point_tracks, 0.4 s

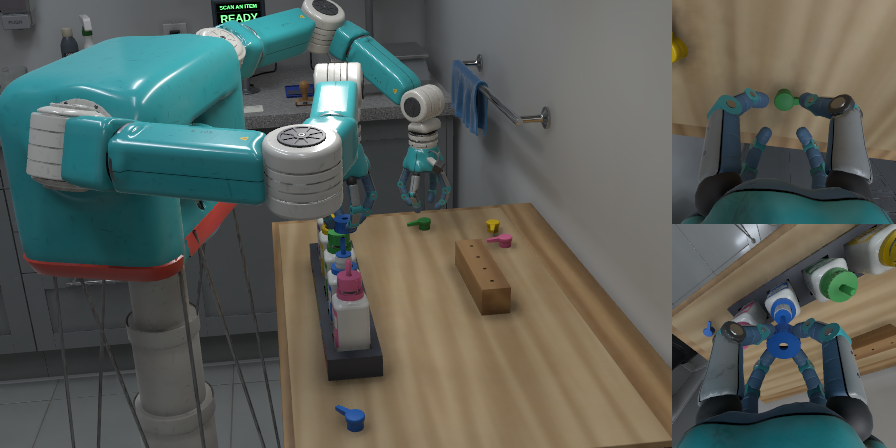R 14 -6 1347, 5 92 38, 93 -18 31, 29, tips 0 -22 122, 21 0 122, 0 21 122, -22 0 121. L 186 -46 1814, 5 92 38, -50 35 -79, 48, tips 0 31 123, 31 0 123, 0 -31 123, -31 0 124. Base. Camera 730, -5 -92 -38
0: (340.7, 145.7, 1.301)
1: (329.4, 221.8, 1.339)
2: (358.7, 216.2, 1.355)
3: (0.000, -0.022, 0.122)
4: (0.021, 0.000, 0.122)
5: (0.000, 0.021, 0.122)
6: (-0.022, 0.000, 0.121)
10: (422.4, 146.9, 1.769)
11: (416.4, 206.7, 1.787)
12: (429.7, 196.1, 1.841)
13: (0.000, 0.031, 0.123)
14: (0.031, 0.000, 0.123)
15: (0.000, -0.031, 0.123)
16: (-0.031, 0.000, 0.124)
base: (0.000, 0.000, 0.000)

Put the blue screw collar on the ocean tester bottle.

0: (337.8, 164.2, 1.314)
1: (331.1, 238.1, 1.355)
2: (351.6, 234.1, 1.365)
3: (0.000, -0.008, 0.115)
4: (0.000, 0.000, 0.111)
5: (0.000, 0.001, 0.111)
6: (-0.001, 0.000, 0.111)
10: (422.3, 146.9, 1.769)
11: (416.3, 206.7, 1.787)
12: (429.7, 196.1, 1.841)
